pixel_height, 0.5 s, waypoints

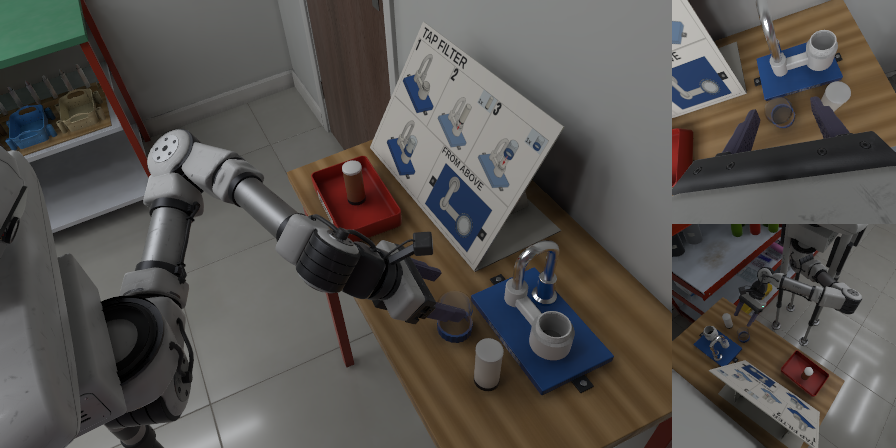R 62 703 502, 67 71 22, 31 -1 -95, 72. Camera 840, -10 72 68, 99 14 0

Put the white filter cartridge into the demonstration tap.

R476340126501520494500
